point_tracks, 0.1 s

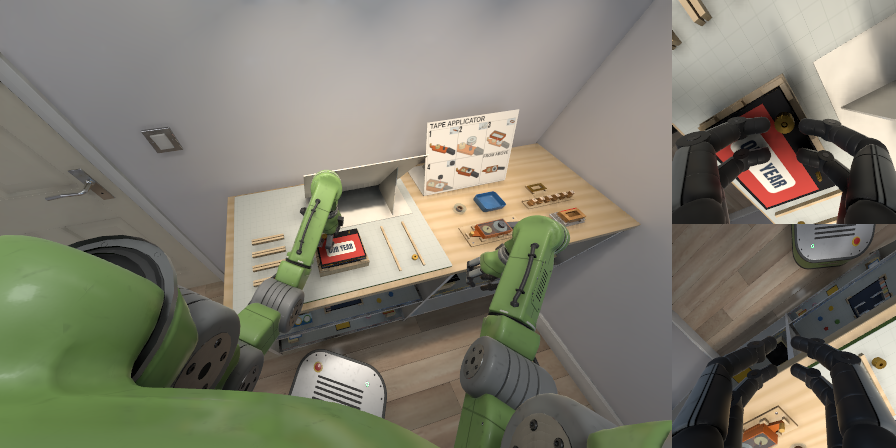R 435 172 683, 0 58 81, -94 -28 20, 15, tips 19 -15 146, 18 16 147, -18 15 147, -18 -16 146. L -24 51 786, 0 59 81, 30 -77 56, 27, tips 18 22 130, 18 -22 131, -18 -21 130, -18 22 131. Base. Head 16 54. Camera 748, 0 -58 -81
0: (501.7, 261.9, 0.585)
1: (483.9, 281.2, 0.679)
2: (471.8, 277.5, 0.686)
3: (0.019, -0.015, 0.146)
4: (0.018, 0.016, 0.147)
5: (-0.018, 0.015, 0.147)
6: (-0.018, -0.016, 0.146)
10: (327.2, 216.7, 0.689)
11: (330.4, 232.2, 0.800)
12: (326.1, 243.1, 0.773)
13: (0.018, 0.022, 0.130)
14: (0.018, -0.022, 0.131)
15: (-0.018, -0.021, 0.130)
16: (-0.018, 0.022, 0.131)
base: (0.000, 0.000, 0.000)
head: (0.285, 0.950)

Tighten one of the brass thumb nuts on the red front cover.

0: (501.6, 261.9, 0.586)
1: (483.9, 281.1, 0.680)
2: (471.8, 277.4, 0.686)
4: (0.018, 0.015, 0.146)
5: (-0.018, 0.015, 0.146)
10: (327.3, 214.4, 0.694)
11: (327.3, 229.9, 0.805)
12: (329.7, 240.9, 0.778)
14: (0.018, -0.022, 0.130)
15: (-0.018, -0.022, 0.130)
